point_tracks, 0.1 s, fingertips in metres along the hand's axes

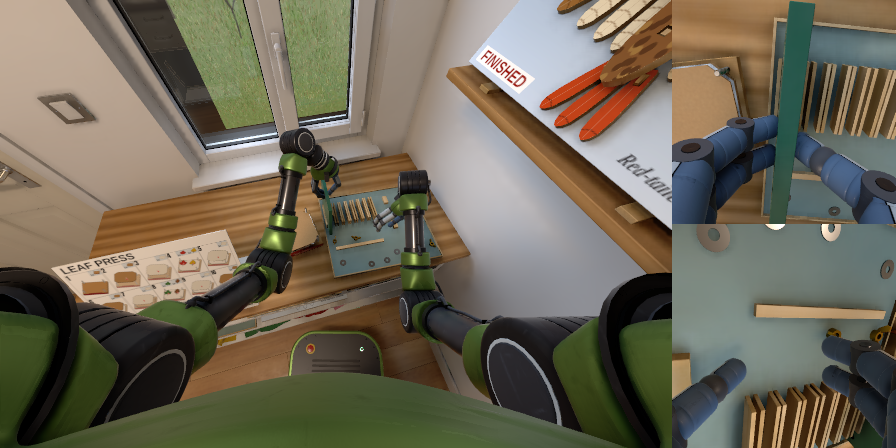R 181 5 834, -42 57 71, -82 11 -57, 53, tips 0 -36 146, 12 35 147, -12 35 147. L -36 -112 803, -1 52 85, 98 -17 11, 5, tips 0 12 144, 12 -10 146, -12 -10 146. Base. Head 1 59. Camera 1597, 0 -52 -85
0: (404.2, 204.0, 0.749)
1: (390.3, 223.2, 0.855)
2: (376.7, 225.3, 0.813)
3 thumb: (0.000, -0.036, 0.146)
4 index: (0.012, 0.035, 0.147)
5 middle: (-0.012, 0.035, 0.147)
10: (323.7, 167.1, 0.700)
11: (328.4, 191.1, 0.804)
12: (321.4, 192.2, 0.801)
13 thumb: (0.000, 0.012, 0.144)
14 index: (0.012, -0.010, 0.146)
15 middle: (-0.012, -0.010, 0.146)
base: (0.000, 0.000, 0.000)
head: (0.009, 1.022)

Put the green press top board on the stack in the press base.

3 thumb: (0.000, -0.035, 0.146)
10: (323.6, 166.6, 0.698)
11: (327.7, 190.8, 0.802)
12: (322.2, 191.7, 0.800)
13 thumb: (0.000, -0.016, 0.128)
14 index: (0.012, 0.012, 0.134)
15 middle: (-0.012, 0.013, 0.134)
